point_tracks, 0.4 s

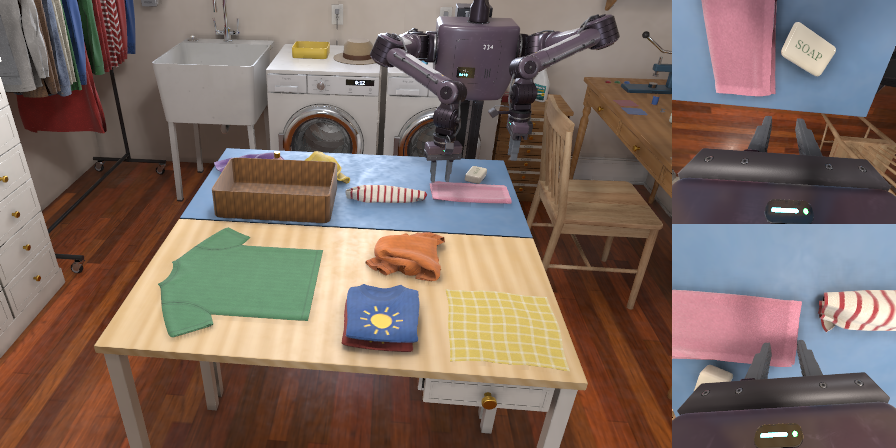R 342 -151 1838, 0 86 52, -100 5 -8, 37. L 589 -233 1866, 0 86 51, 9 -51 86, 34. Base. Camera 870, 0 -86 -51
0: (442.8, 142.9, 1.775)
1: (447.5, 176.5, 1.840)
2: (430.6, 177.2, 1.835)
10: (517.7, 118.7, 1.804)
11: (510.3, 149.9, 1.889)
12: (513.2, 156.4, 1.842)
base: (0.000, 0.000, 0.000)

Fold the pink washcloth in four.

0: (443.1, 149.4, 1.787)
1: (447.9, 183.4, 1.847)
2: (430.6, 182.7, 1.850)
10: (517.8, 118.8, 1.804)
11: (510.3, 149.9, 1.889)
12: (513.2, 156.4, 1.843)
